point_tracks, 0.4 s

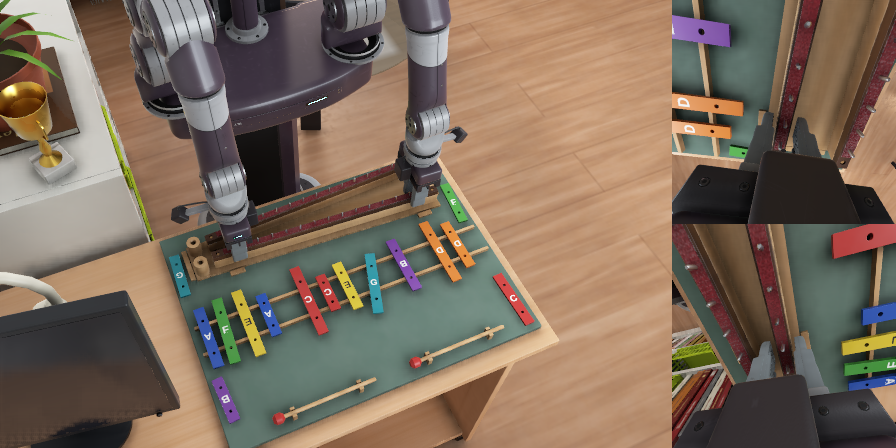R -190 45 1335, -1 56 83, 35 78 -52, 26. L 159 -61 1412, -1 56 83, -35 -78 52, 26. Base. Camera 1189, 1 -56 -83
0: (229.0, 210.5, 1.236)
1: (232.9, 236.8, 1.347)
2: (239.6, 255.8, 1.323)
10: (419.9, 155.0, 1.313)
11: (408.6, 184.4, 1.424)
12: (417.9, 201.4, 1.400)
base: (0.000, 0.000, 0.000)

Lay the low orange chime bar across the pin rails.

0: (228.6, 207.2, 1.226)
1: (232.7, 233.9, 1.338)
2: (239.4, 253.0, 1.314)
10: (420.6, 152.5, 1.305)
11: (409.1, 182.2, 1.417)
12: (418.5, 199.3, 1.393)
